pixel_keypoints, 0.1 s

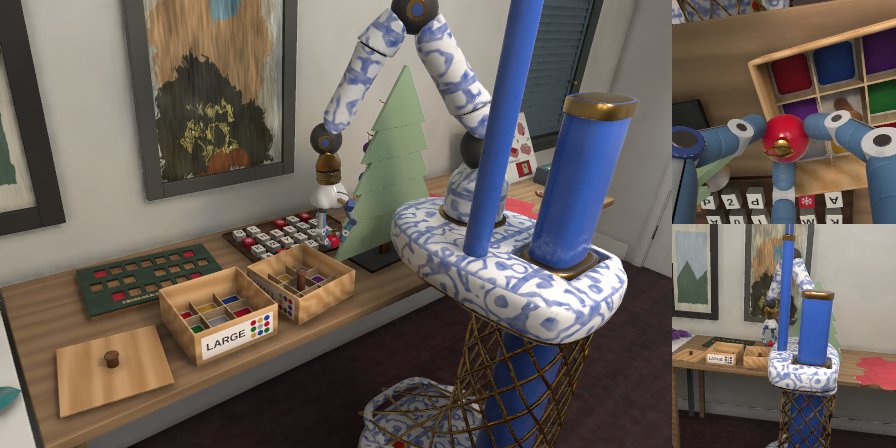R -9 34 1197, 5 91 42, -100 6 0, 32, tips 0 -23 146, 21 13 146, -21 12 146. Base. Camera 707, 6 -90 -43

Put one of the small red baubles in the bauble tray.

R494473496503538498487538498t500509496i489493495m510494495 B500500500
